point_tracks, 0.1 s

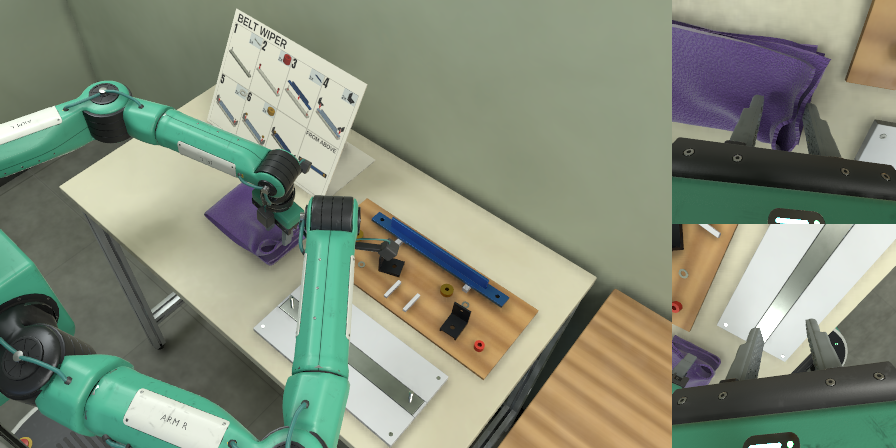R -1 122 1133, 2 62 78, 6 78 -62, 46. L -126 18 1378, -7 55 83, 71 61 -35, 43. Base. Camera 1131, -1 -62 -79
0: (333.0, 251.6, 1.039)
1: (333.3, 275.6, 1.153)
2: (335.3, 306.7, 1.113)
10: (276.9, 199.2, 1.278)
11: (287.2, 240.1, 1.367)
12: (267.6, 222.5, 1.389)
base: (0.000, 0.000, 0.000)

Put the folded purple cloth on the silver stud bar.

10: (283.7, 205.0, 1.266)
11: (296.8, 248.2, 1.349)
12: (277.0, 231.6, 1.375)
